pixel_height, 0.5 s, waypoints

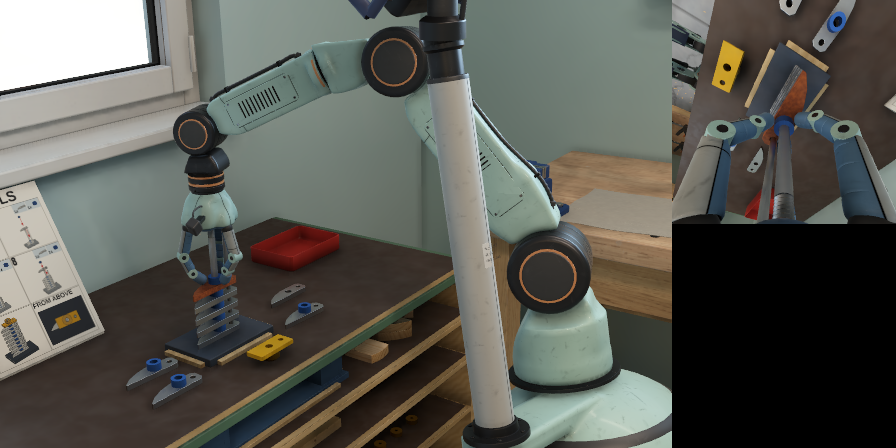R -228 566 1425, 1 100 -1, -79 1 61, 28, tips 0 -22 146, 20 11 147, -19 11 147. Base. Camera 707, -1 32 95, 100 4 0

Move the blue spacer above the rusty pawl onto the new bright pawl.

R214273141500500500475t500512497i486492495m514492495 B500500500
